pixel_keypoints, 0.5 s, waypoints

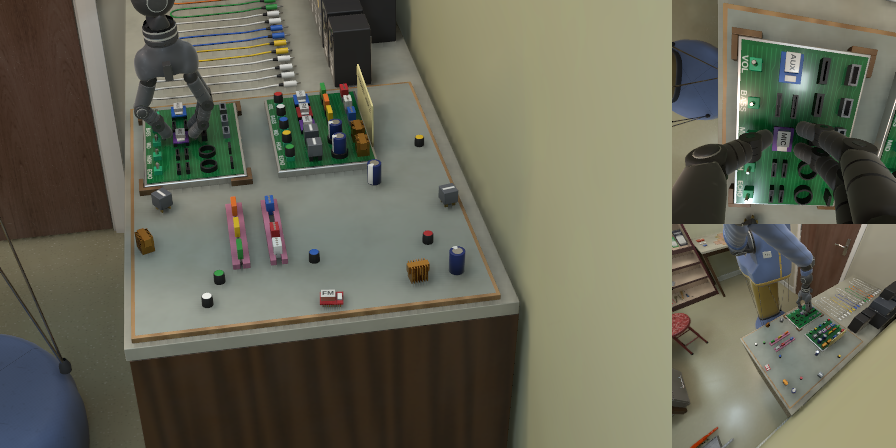R -286 -179 2046, 9 79 60, 98 -19 11, 28, tips 0 -26 176, 15 25 178, -15 24 178. Base. Camera 1112, -3 -81 -59

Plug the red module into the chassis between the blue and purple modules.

R333253489330344489359338489t500499500i500500500m500500500 B500500500
